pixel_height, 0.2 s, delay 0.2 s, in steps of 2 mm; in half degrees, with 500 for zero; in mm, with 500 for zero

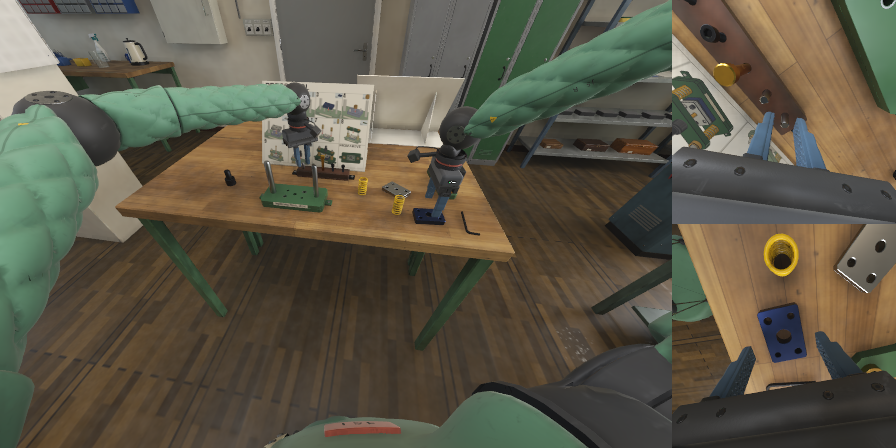R 276 397 505, 0 100 0, 8 0 100, 76. L -122 403 761, 0 100 0, -85 0 -53, 26. Camera 1315, 0 69 73, 100 0 0

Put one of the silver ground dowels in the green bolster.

R432202459 L302162454500500500500
